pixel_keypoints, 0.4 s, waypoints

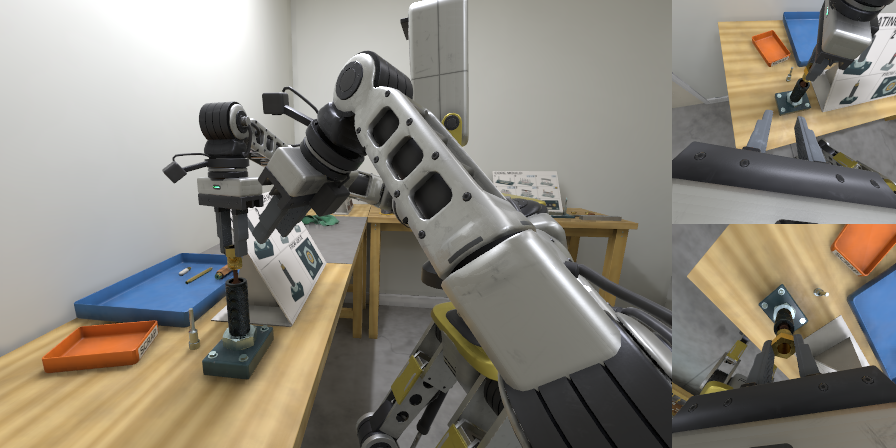R -178 41 550, 1 98 20, -84 -10 54, 28. L -82 7 418, -57 64 52, 55 -17 82, 32. Base. Camera 364, 0 -98 -20

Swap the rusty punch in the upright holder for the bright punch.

R403374523410479519395476508 L477416583443506559418518561 B500500500
